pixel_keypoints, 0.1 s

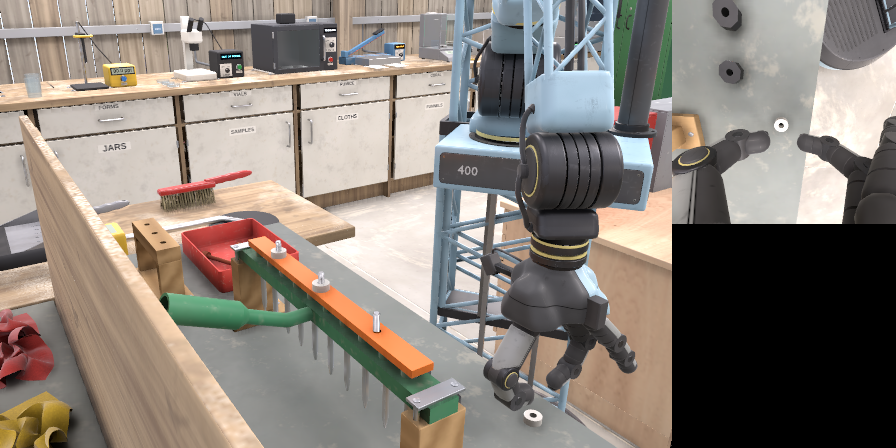R 246 203 725, 1 93 36, 85 -20 48, 32, tips 0 -29 158, 30 125 157, 0 26 160, -30 124 157. Camera 495, -1 -93 -36

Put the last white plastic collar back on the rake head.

R712622502684764500716741503t500500500i500500500m500500500r500500500
